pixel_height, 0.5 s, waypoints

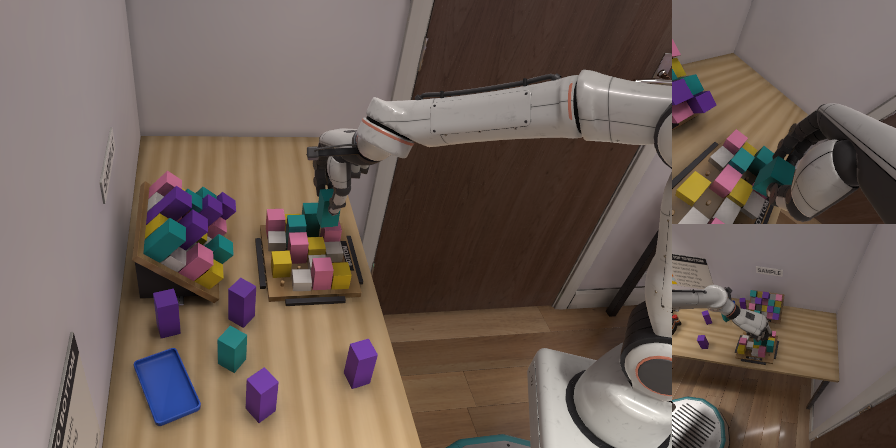R 78 726 910, -3 100 4, -27 -4 96, 30, tips 21 40 176, 34 91 178, 9 91 177, -14 61 80, -31 59 72. Base. Camera 892, 8 66 75, 99 -12 0

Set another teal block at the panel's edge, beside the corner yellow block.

R341223141499512499485t503532489i498484495m499486494r500500500l501500500 B500500500
